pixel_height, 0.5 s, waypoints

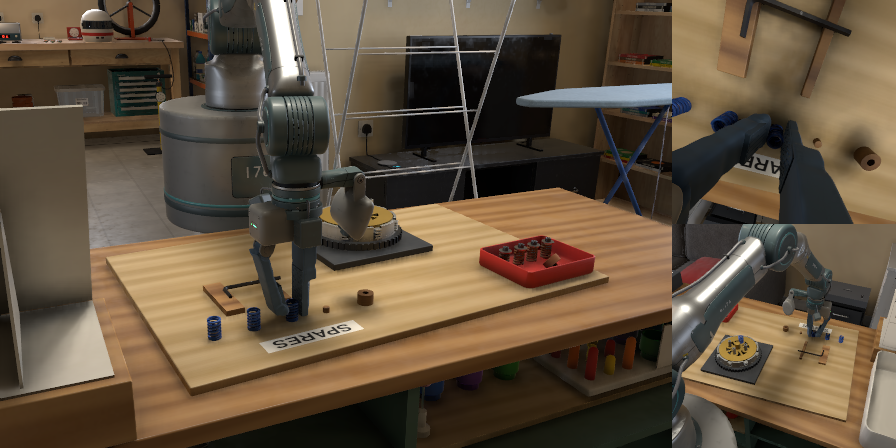R -49 400 842, 0 100 0, 87 0 50, 17. Base. Camera 431, 0 32 95, 100 -1 0

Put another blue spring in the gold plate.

R298274069500500500483 B500500500
